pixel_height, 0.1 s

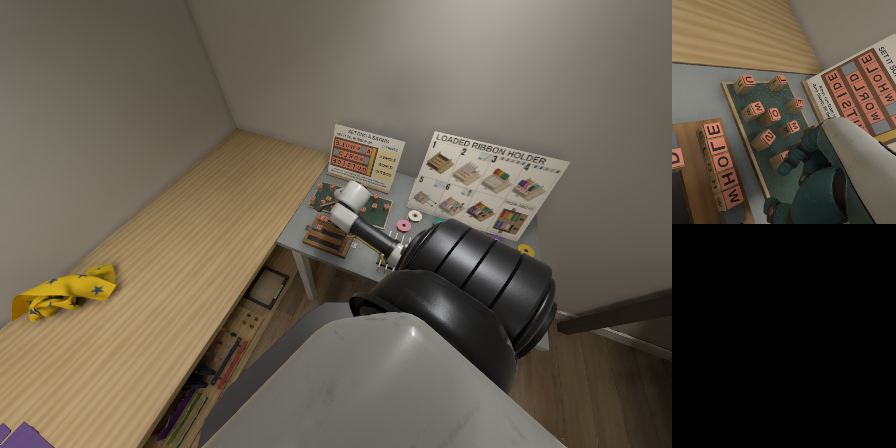R 25 664 515, 9 100 2, -26 1 96, 13, tips 15 27 124, 15 67 126, 7 44 68, -10 41 63, -21 39 57. Base. Head -44 55. Camera 737, 0 82 57, 100 0 0

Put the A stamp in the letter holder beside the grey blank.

R342205074498458504501t500500500i500499500m500500502r500500502l500500502 B500500500 E501500
